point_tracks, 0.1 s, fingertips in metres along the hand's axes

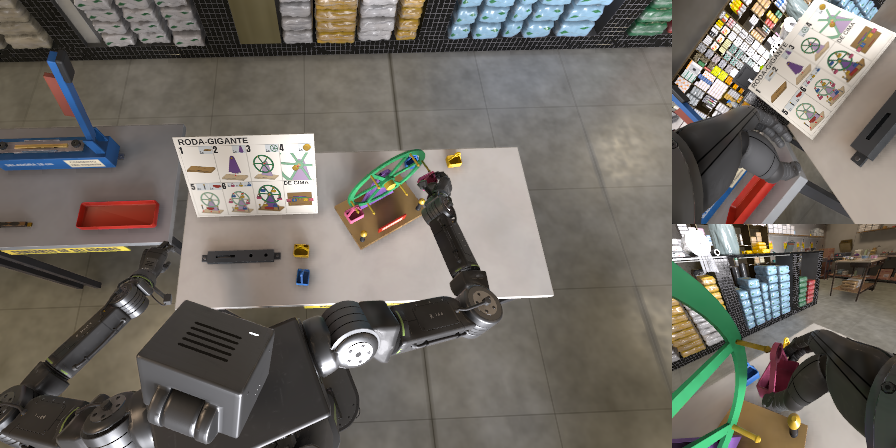R 294 -138 1170, -36 -29 89, 86 -48 19, 46, tips 13 9 105, 20 68 105, 5 67 105, -8 36 47, -19 35 43. L -499 98 1101, -6 -2 100, -19 98 1, 28, tips 13 -19 104, 20 -59 105, 5 -60 105, -8 -34 55, -18 -32 50. Base. Camera 1228, 1 -36 -93
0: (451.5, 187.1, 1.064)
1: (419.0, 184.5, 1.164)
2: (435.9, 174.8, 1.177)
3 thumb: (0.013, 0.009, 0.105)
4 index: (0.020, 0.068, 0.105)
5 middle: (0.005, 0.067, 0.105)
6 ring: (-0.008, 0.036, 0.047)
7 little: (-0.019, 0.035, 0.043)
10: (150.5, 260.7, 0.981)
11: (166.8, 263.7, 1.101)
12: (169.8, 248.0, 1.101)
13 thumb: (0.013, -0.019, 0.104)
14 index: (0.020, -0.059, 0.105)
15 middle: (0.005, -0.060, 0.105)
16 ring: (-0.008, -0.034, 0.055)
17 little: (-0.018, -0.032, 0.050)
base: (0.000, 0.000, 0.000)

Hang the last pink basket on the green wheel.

0: (449.4, 183.9, 1.066)
1: (418.9, 180.7, 1.168)
2: (432.1, 173.2, 1.178)
3 thumb: (0.014, 0.022, 0.103)
4 index: (0.020, 0.062, 0.105)
5 middle: (0.005, 0.060, 0.104)
6 ring: (-0.008, 0.035, 0.047)
7 little: (-0.018, 0.035, 0.043)
10: (150.5, 260.6, 0.981)
11: (166.9, 263.6, 1.101)
12: (169.8, 248.0, 1.101)
17 little: (-0.018, -0.032, 0.049)
